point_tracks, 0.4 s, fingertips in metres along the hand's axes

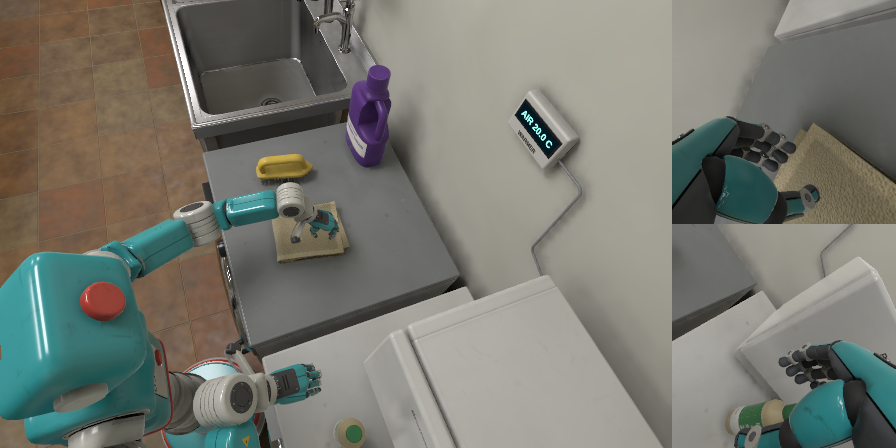R -68 256 613, 0 46 89, 94 -30 15, 52, tips 10 -1 82, 14 62 83, 2 62 83, -8 62 81, -19 62 71. L -32 29 933, -9 49 87, -100 -2 -9, 27, tips 10 -12 82, 14 -49 83, 3 -49 82, -8 -49 80, -19 -51 72. Camera 906, 8 -48 -87
0: (285.0, 370.7, 0.506)
1: (272.4, 386.4, 0.607)
2: (314.6, 370.4, 0.618)
3 thumb: (0.010, -0.001, 0.082)
4 index: (0.014, 0.062, 0.083)
5 middle: (0.002, 0.062, 0.083)
6 ring: (-0.008, 0.062, 0.081)
7 little: (-0.019, 0.062, 0.071)
10: (325.3, 209.7, 0.829)
11: (312.9, 234.4, 0.931)
12: (331.6, 234.8, 0.935)
13 thumb: (0.010, -0.012, 0.082)
14 index: (0.014, -0.049, 0.083)
15 middle: (0.003, -0.049, 0.082)
16 ring: (-0.008, -0.049, 0.080)
17 little: (-0.019, -0.051, 0.072)

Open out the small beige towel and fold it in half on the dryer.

0: (285.5, 370.8, 0.506)
1: (272.7, 386.6, 0.607)
2: (314.9, 370.7, 0.619)
10: (331.9, 213.0, 0.843)
11: (319.3, 236.6, 0.946)
12: (337.6, 237.3, 0.950)
15 middle: (0.003, -0.050, 0.083)
